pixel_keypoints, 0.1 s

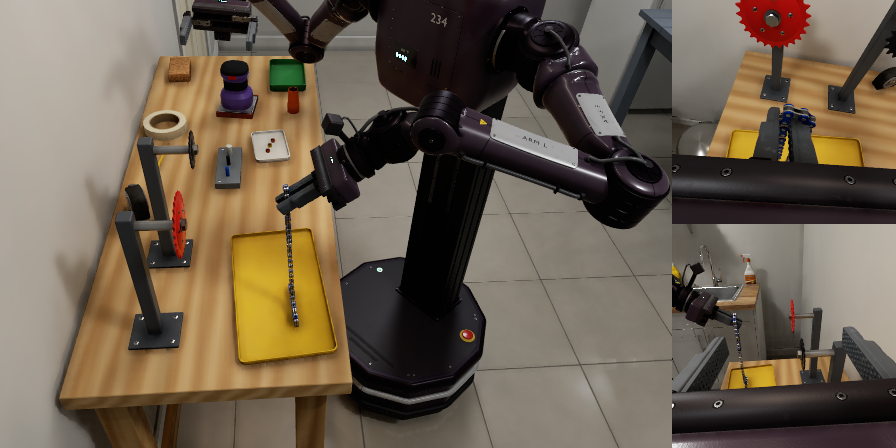R -224 -345 1065, 2 73 -68, -99 -6 -9, 110. L -83 -34 926, -84 48 25, -18 -68 71, 8. Camera 884, 4 -73 -68

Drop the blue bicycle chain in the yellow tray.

R388180500415230500346220500 L504434548446481545447493551
